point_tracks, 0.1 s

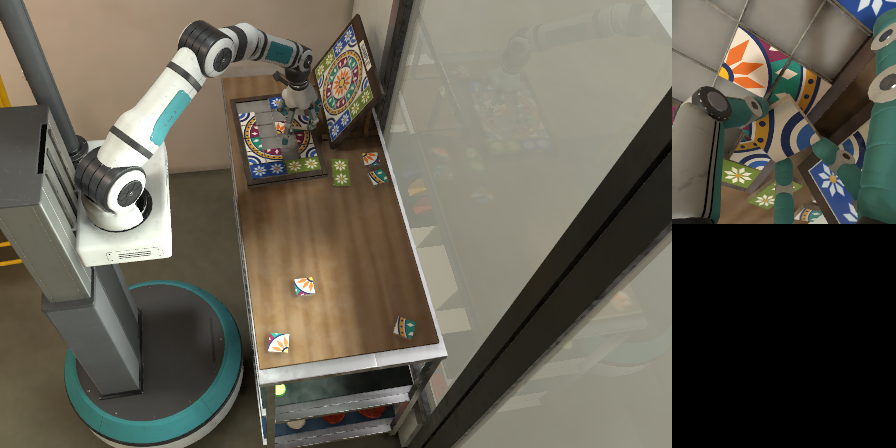R -109 -324 1945, 0 57 82, 99 12 -8, 54, tips 0 -34 147, 100 -32 139, 21 29 146, -21 28 146, -100 -32 139. Base. Camera 1539, 9 -55 -83
0: (298.3, 90.6, 1.846)
1: (288.5, 117.9, 1.948)
2: (311.8, 120.3, 1.942)
3: (0.000, -0.034, 0.147)
4: (0.100, -0.032, 0.139)
5: (0.021, 0.029, 0.146)
6: (-0.021, 0.028, 0.146)
7: (-0.100, -0.032, 0.139)
base: (0.000, 0.000, 0.000)

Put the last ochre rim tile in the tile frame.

0: (295.5, 82.3, 1.882)
1: (288.8, 110.6, 1.982)
2: (307.4, 109.1, 1.984)
3: (0.000, -0.030, 0.145)
4: (0.100, -0.033, 0.139)
5: (0.019, 0.026, 0.145)
6: (-0.018, 0.025, 0.145)
